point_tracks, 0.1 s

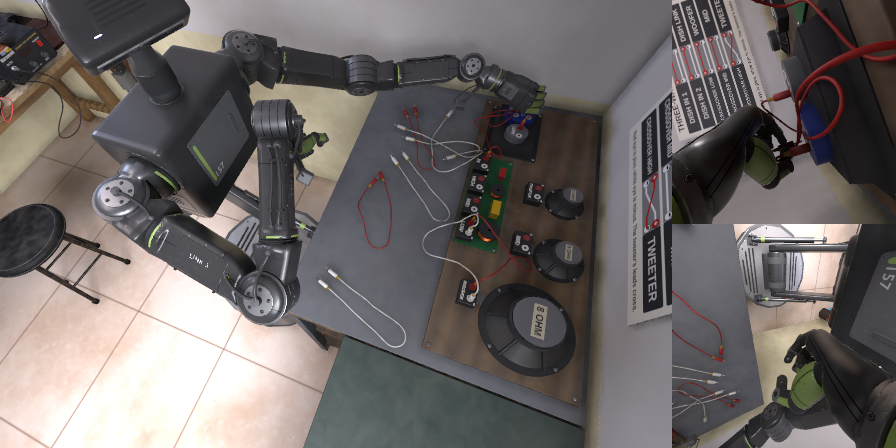R -40 -179 766, 63 -28 73, -65 32 69, 10, tips 17 29 106, 18 65 107, 6 44 74, -10 40 66, -21 39 60. L 566 -341 928, 92 -7 38, -28 -80 53, 0, tips 17 -35 107, 19 -55 109, 6 -45 64, -10 -42 57, -22 -42 52. Base. Camera 807, -9 -46 -88
0: (278.3, 151.7, 0.679)
1: (321.6, 141.9, 0.756)
2: (313.4, 148.3, 0.777)
3: (0.017, 0.029, 0.106)
4: (0.018, 0.065, 0.107)
5: (0.006, 0.044, 0.074)
6: (-0.010, 0.040, 0.066)
7: (-0.021, 0.039, 0.060)
10: (507.0, 97.4, 0.882)
11: (535.9, 98.3, 0.933)
12: (540.3, 102.7, 0.922)
13: (0.017, -0.035, 0.107)
14: (0.019, -0.055, 0.109)
15: (0.006, -0.045, 0.064)
16: (-0.010, -0.042, 0.057)
17: (-0.022, -0.042, 0.052)
base: (0.000, 0.000, 0.000)

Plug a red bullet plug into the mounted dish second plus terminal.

0: (278.3, 151.7, 0.679)
1: (321.6, 142.0, 0.756)
2: (313.4, 148.4, 0.777)
4: (0.018, 0.066, 0.107)
10: (506.4, 98.6, 0.885)
11: (535.3, 99.3, 0.936)
12: (539.7, 103.8, 0.925)
13: (0.018, -0.040, 0.105)
14: (0.019, -0.049, 0.106)
15: (0.006, -0.045, 0.063)
16: (-0.011, -0.042, 0.057)
17: (-0.021, -0.042, 0.051)
